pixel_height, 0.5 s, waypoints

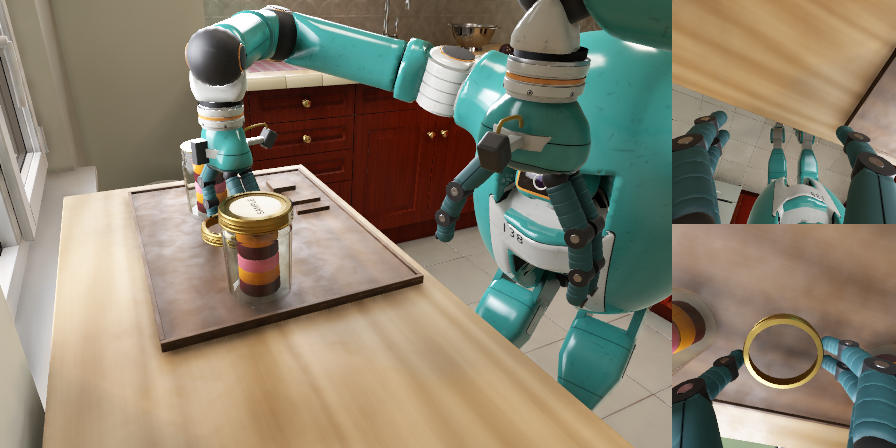R -150 320 640, 0 100 0, 69 0 -73, 82, tips 0 -51 145, 12 48 147, -12 48 146. L 165 223 393, 0 100 2, -71 -1 71, 121, tips 0 68 147, 12 -70 147, -12 -70 147. Base. Camera 363, 1 45 89, 100 -2 0

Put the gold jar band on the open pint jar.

R223167125500432500485t500504500i500496500m500495500 L446212156565504500489t500496499i500508499m500508499 B500500500
